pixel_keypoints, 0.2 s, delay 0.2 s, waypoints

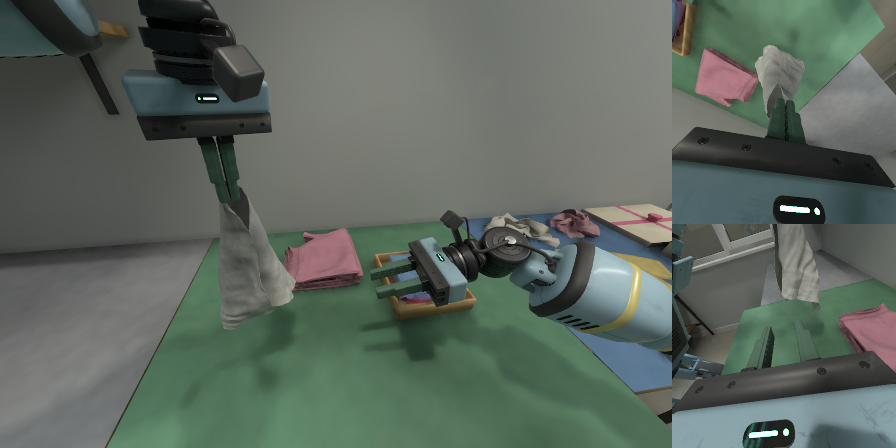R 76 102 390, -97 25 3, -12 -55 82, 30. L -136 -42 280, -9 78 62, -86 25 -44, 2. Base. Head -6 34. Camera 502, 0 -83 -56

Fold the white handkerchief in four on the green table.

R610560500 L366279472385451495399446491 B500499500
